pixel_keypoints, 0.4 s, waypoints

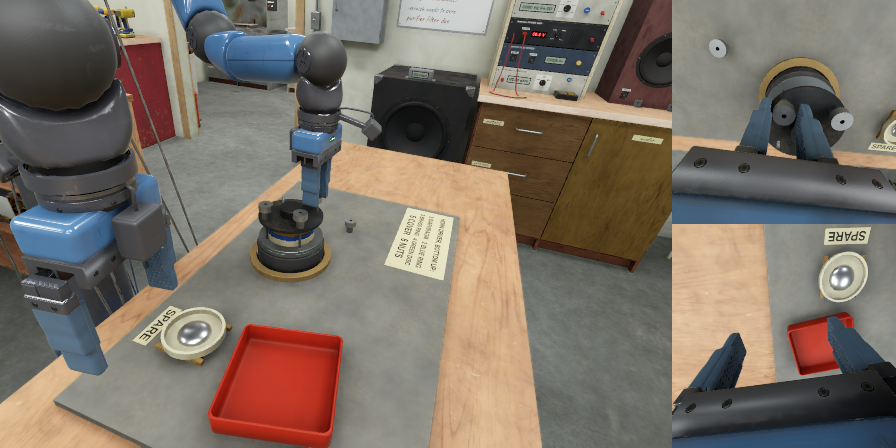R -192 82 337, -7 85 52, 18 -50 85, 94. L -37 -53 655, -7 85 52, -39 46 -80, 30. Base. Camera 1287, 7 -85 -52

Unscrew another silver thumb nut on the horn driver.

R257458500 L482357499476457519482452480 B500501500
